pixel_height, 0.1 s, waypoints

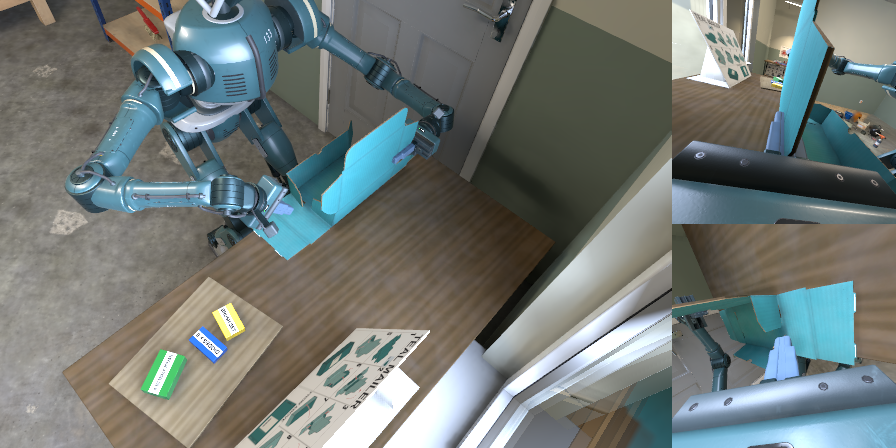R -70 878 641, 50 77 40, -53 64 -55, 0. L 198 874 817, -70 1 -72, -72 -1 70, 3. Base. Camera 986, 4 82 57, 100 -5 0

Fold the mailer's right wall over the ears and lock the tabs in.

R274219098501499502500 L393157110500500500497 B500501500
